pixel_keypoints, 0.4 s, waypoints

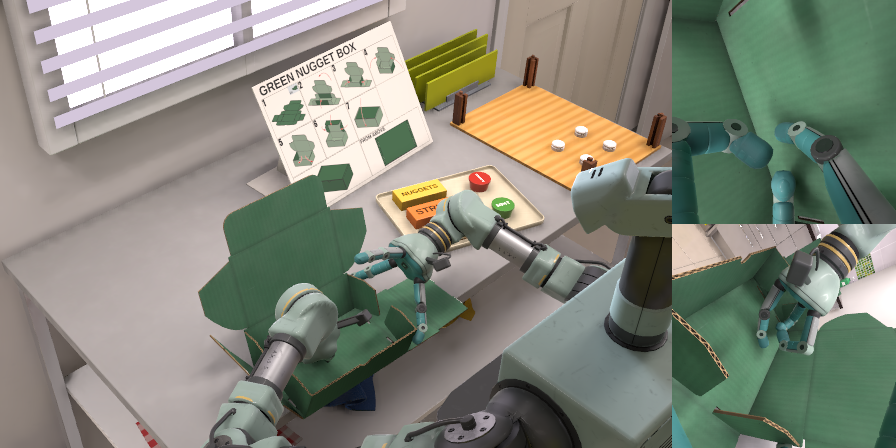R 56 129 1534, -73 61 -29, -67 -73 14, 142, tips 0 -110 127, 91 52 134, -98 57 127. L -36 221 1554, 4 35 93, 73 63 -27, 10, tips 0 -1 146, 17 -9 108, -16 -10 108. Base. Camera 1164, 0 -78 -63

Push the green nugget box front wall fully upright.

R578547498561663498499559499t500501500i500500500m505497502 L476665503488702502472679504t500518507i500500500m500500500 B500500500
